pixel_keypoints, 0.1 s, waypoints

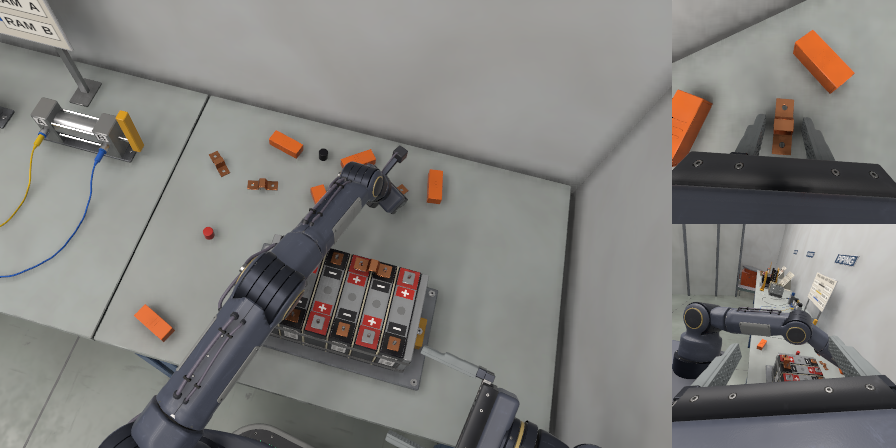R 101 226 693, -89 -36 29, 39 -92 4, 110. L 137 -73 1242, 40 5 92, 63 71 -31, 44. Base. Camera 1099, 4 -43 -90

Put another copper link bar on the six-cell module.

R663819500556822500593685500 L540444499560458504553448494
